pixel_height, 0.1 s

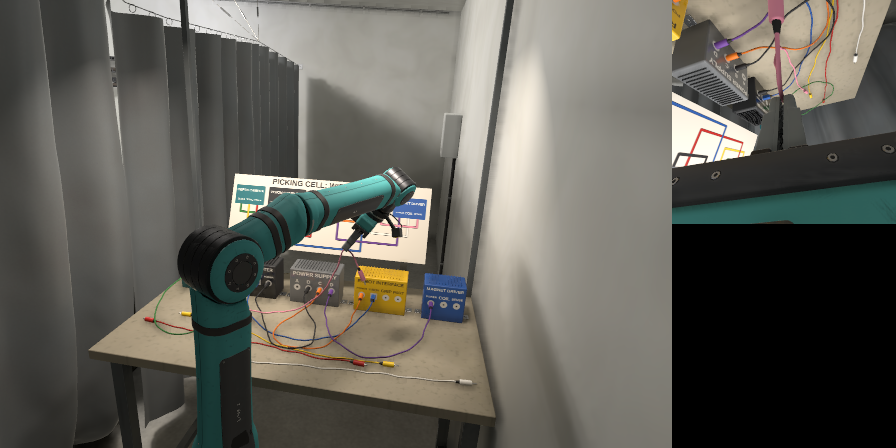R 47 437 1150, -54 83 16, -28 0 -96, 2. Base. Camera 721, 1 31 95, 100 -3 0

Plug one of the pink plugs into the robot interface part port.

R347245284500500500498 B500500500
